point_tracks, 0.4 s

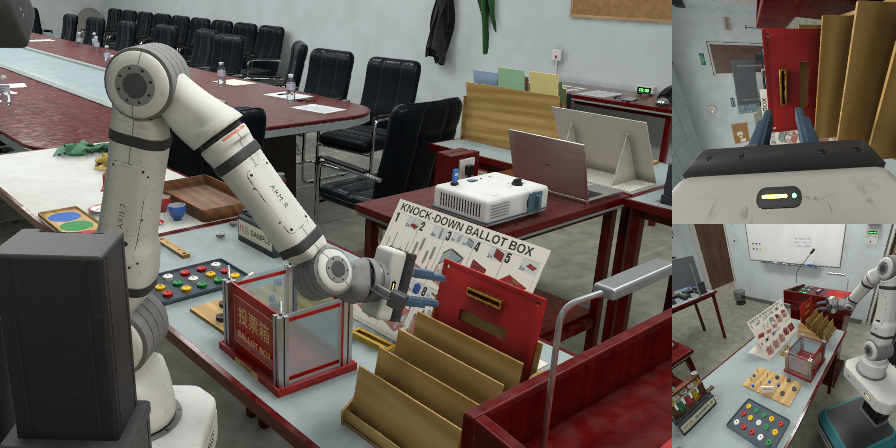R 161 109 1193, 81 15 57, -24 97 7, 32. Base. Camera 755, 2 -95 -32
0: (376.0, 280.8, 1.125)
1: (436.2, 273.4, 1.191)
2: (428.4, 303.8, 1.195)
base: (0.000, 0.000, 0.000)

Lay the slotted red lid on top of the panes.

0: (401.6, 305.1, 1.120)
1: (456.2, 284.6, 1.191)
2: (450.2, 314.4, 1.201)
